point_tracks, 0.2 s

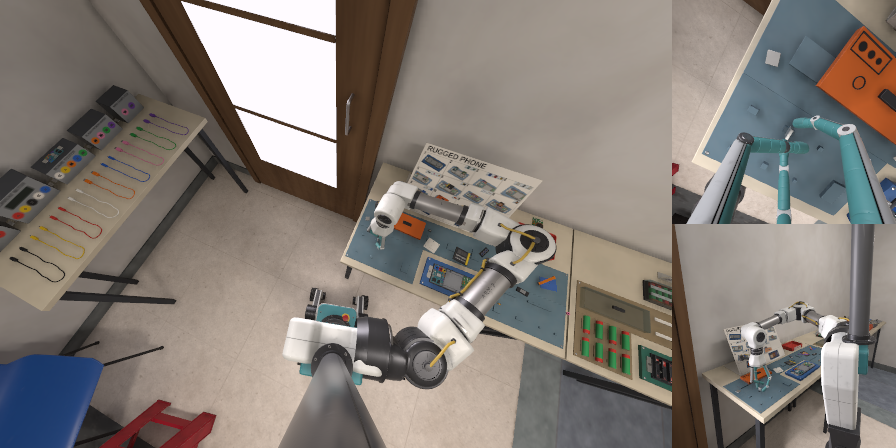R 174 64 971, 3 37 93, 93 33 -16, 39, tips 0 33 176, 19 11 200, -19 11 200. Base. Camera 948, -1 -36 -93
0: (379.6, 228.2, 0.860)
1: (368.7, 235.5, 0.976)
2: (381.7, 240.1, 0.967)
3: (0.000, 0.033, 0.176)
4: (0.019, 0.011, 0.200)
5: (-0.019, 0.011, 0.200)
base: (0.000, 0.000, 0.000)

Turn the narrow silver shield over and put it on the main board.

0: (372.5, 226.2, 0.869)
1: (368.4, 236.0, 0.984)
2: (381.5, 239.6, 0.963)
3: (0.000, 0.034, 0.176)
4: (0.020, 0.011, 0.200)
